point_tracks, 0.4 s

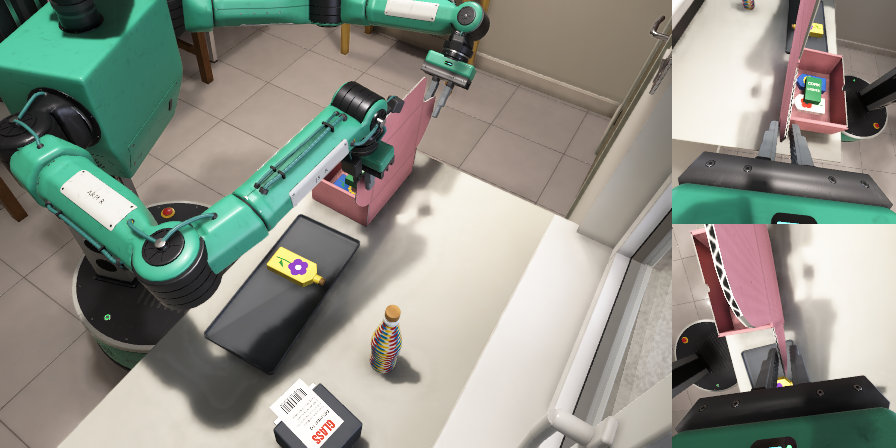R 55 -87 1006, 9 47 88, 83 45 -33, 17. L 219 -264 1184, -39 89 24, -83 -45 33, 18. Base. Camera 1651, 2 -62 -78
0: (360.1, 141.8, 0.901)
1: (354.9, 175.1, 1.013)
2: (370.8, 183.1, 1.000)
10: (452.4, 59.1, 1.156)
11: (422.3, 106.0, 1.191)
12: (436.7, 112.1, 1.178)
base: (0.000, 0.000, 0.000)

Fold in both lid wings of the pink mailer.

0: (360.0, 141.9, 0.901)
1: (355.7, 175.6, 1.012)
2: (369.9, 182.8, 1.001)
10: (452.4, 59.0, 1.156)
11: (423.1, 106.3, 1.190)
12: (435.9, 111.7, 1.179)
